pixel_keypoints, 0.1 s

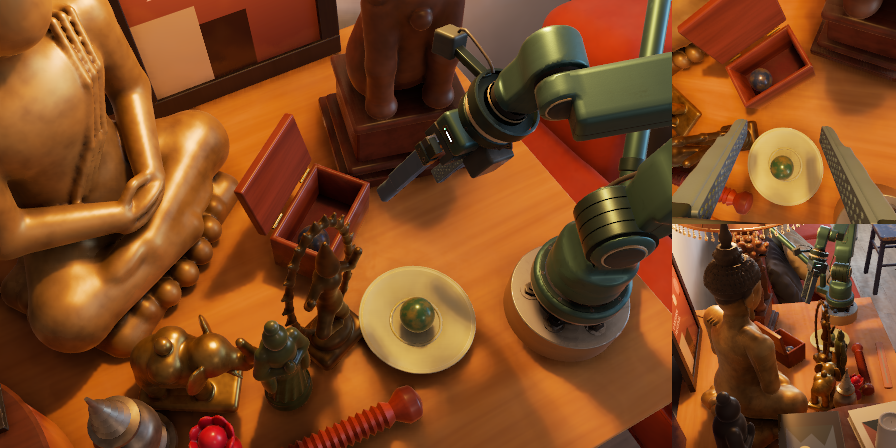R 89 -48 710, -38 36 86, 83 -29 48, 69. Camera 775, -2 -53 -85

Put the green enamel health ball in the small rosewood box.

R631393508550483518619487490
